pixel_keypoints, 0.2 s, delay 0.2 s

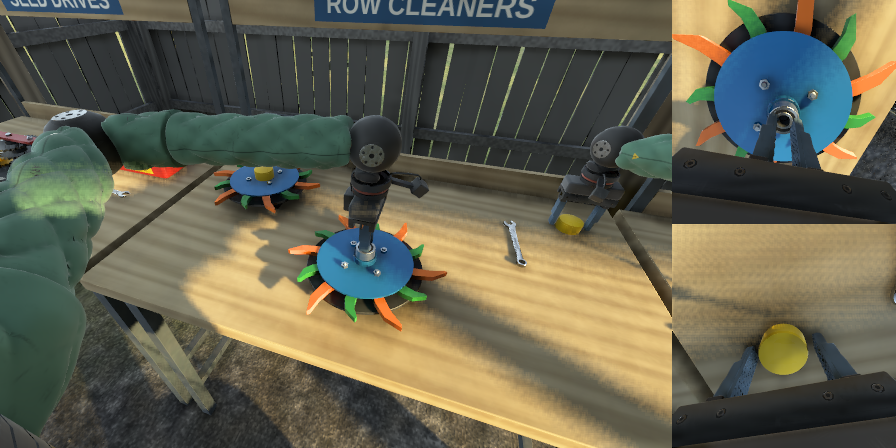R 608 -5 792, 0 78 63, -95 -20 25, 70. L 61 35 616, 1 78 63, -32 60 -73, 18. Base. Camera 518, 0 -78 -63

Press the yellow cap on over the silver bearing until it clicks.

L532459515
